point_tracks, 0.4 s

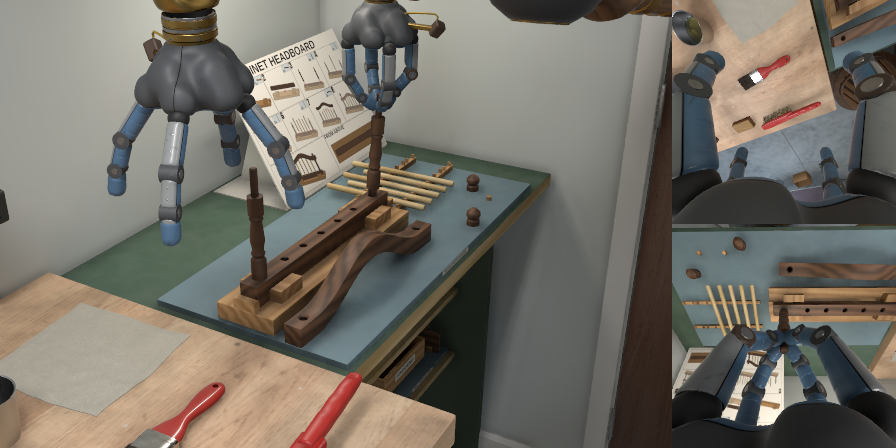R 77 -218 1588, 1 90 45, -97 11 -20, 5, tips 0 -12 176, 13 -1 176, 0 12 176, -12 0 176. L -155 -41 1053, 2 90 44, 20 -44 88, 195, tips 0 110 179, 110 0 179, 0 -110 179, -110 0 179. Base. Camera 777, -1 -90 -44
0: (379.0, 33.8, 1.535)
1: (385.1, 99.9, 1.591)
2: (371.5, 101.1, 1.586)
3: (0.000, -0.012, 0.176)
4: (0.013, -0.001, 0.176)
5: (0.000, 0.012, 0.176)
6: (-0.012, 0.000, 0.176)
10: (194.6, 90.5, 1.000)
11: (230.6, 154.5, 1.147)
12: (170.8, 228.7, 0.958)
13: (0.000, 0.110, 0.179)
14: (0.110, 0.000, 0.179)
15: (0.000, -0.110, 0.179)
16: (-0.110, 0.000, 0.179)
base: (0.000, 0.000, 0.000)

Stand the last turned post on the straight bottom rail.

0: (372.4, 43.6, 1.550)
1: (377.2, 108.8, 1.605)
2: (366.4, 109.8, 1.601)
3: (0.000, 0.008, 0.162)
4: (-0.019, 0.000, 0.152)
5: (0.000, -0.017, 0.153)
6: (0.020, 0.000, 0.152)
10: (194.5, 90.5, 1.000)
11: (230.5, 154.6, 1.148)
12: (170.7, 228.6, 0.958)
